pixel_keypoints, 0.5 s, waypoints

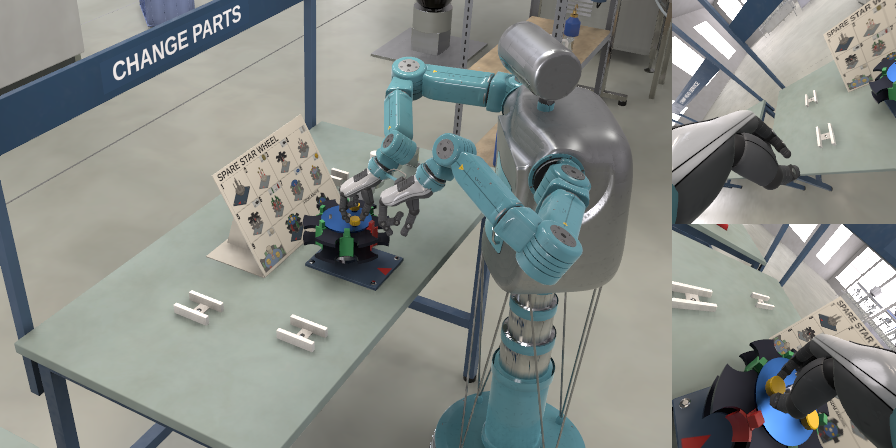R 47 -16 2233, -1 84 54, -100 0 -3, 10, tips 11 28 123, 17 63 125, 6 45 63. L 129 13 1839, -1 84 54, 100 0 1, 6, tips 15 -32 124, 16 -62 125, 6 -44 74. Base. Camera 1348, 1 -84 -54

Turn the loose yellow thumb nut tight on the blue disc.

R519428500521489499513489500t517528489i503472487m500500500 L562434500567508500552508500t500500500i500500500m500500499
